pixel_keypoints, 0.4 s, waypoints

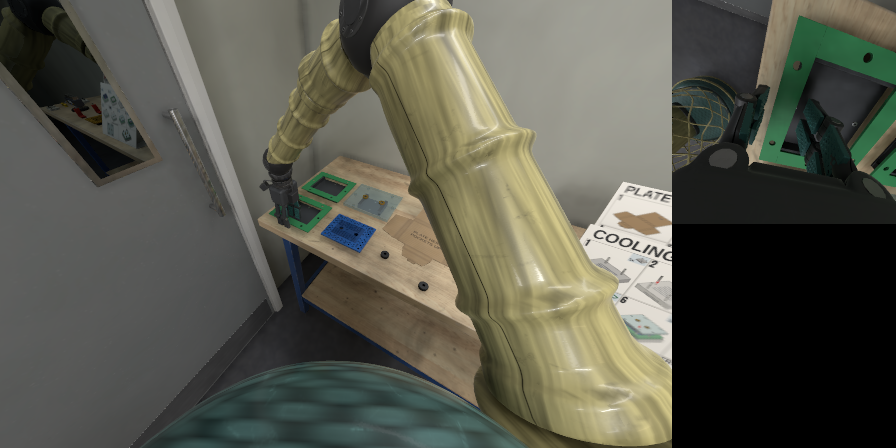R -171 -25 824, 0 71 70, 54 -59 60, 48. Base. Camera 597, 0 -72 -70

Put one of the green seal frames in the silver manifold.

R448449500451492515456485485 B500500500
